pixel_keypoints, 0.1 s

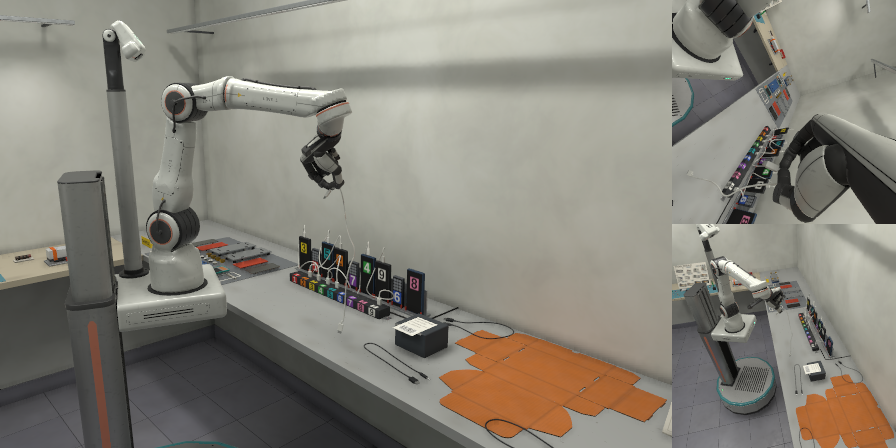R -10 -102 1555, 39 76 52, -65 -17 74, 0, tips 24 56 155, 27 75 157, 9 64 89, -14 61 80, -31 59 73. Base. Camera 1538, -1 -97 -24

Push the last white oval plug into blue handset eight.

R479394500499447500493445500t501508496i502492495m500499500r500500500l501500501 B500500500
